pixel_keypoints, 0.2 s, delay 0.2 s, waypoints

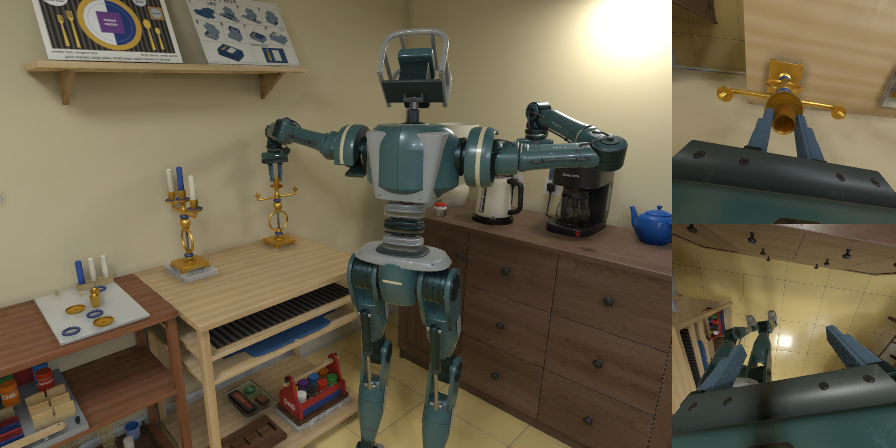R 663 -167 1536, 1 96 29, 89 12 -44, 110. L -273 -207 2060, 2 96 29, -82 18 -54, 29. Base. Camera 696, -2 -96 -28

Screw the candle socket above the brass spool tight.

R697372500673423500714427500 L438391500434432496444429504 B500500500
